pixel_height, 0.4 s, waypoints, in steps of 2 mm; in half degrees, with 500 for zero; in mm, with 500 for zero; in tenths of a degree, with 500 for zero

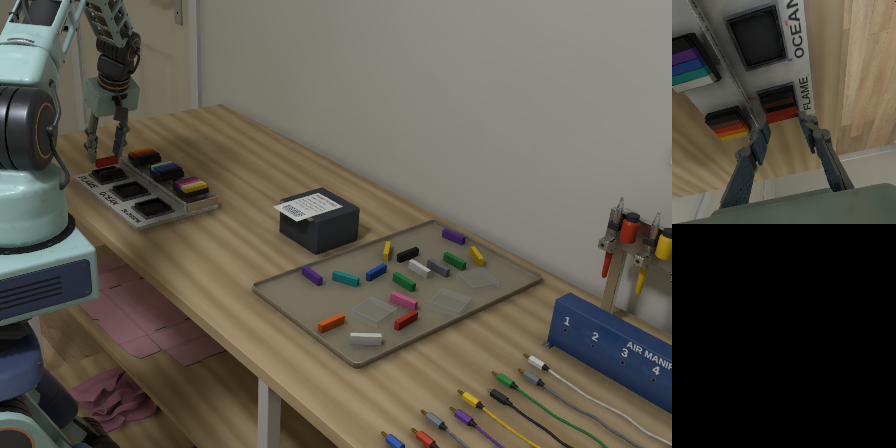R -468 698 1686, -23 93 28, -76 0 -65, 49. Base. Camera 1533, 3 45 89, 100 -6 0

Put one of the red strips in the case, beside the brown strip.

R105151416500500500495
